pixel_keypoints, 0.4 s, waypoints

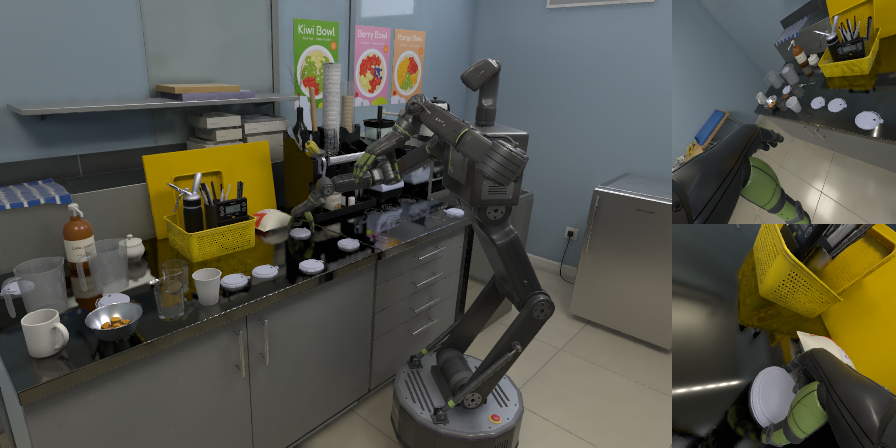R -152 29 1986, -3 91 42, -100 0 -6, 57, tips 15 -3 124, 15 95 125, 6 43 74, -10 40 66, -21 39 59. L 119 -130 1320, -2 94 34, 99 -3 12, 96, tips 15 12 123, 21 -106 124, 4 -106 125, -13 -107 122, -28 -104 102. Base. Camera 707, 2 -94 -33

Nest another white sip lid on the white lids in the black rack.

R464468499471506498457506499t501507501i500492501m500500495r500500495l500500496 B500500500
